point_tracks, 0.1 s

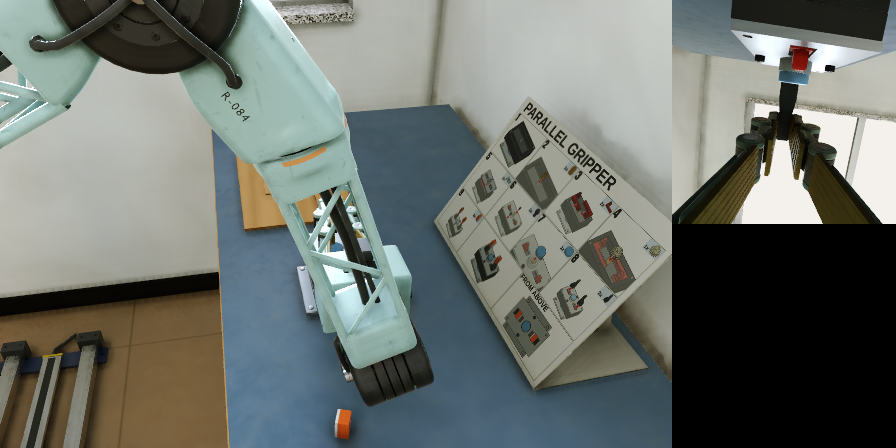R -5 -19 955, -19 -52 83, -98 11 -16, 15. Camera 710, 1 -80 -60
0: (347.4, 253.0, 0.856)
1: (342.3, 210.6, 0.958)
2: (321.5, 212.8, 0.952)

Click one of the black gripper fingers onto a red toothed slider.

0: (347.0, 252.9, 0.855)
1: (337.6, 211.4, 0.957)
2: (325.7, 212.7, 0.954)
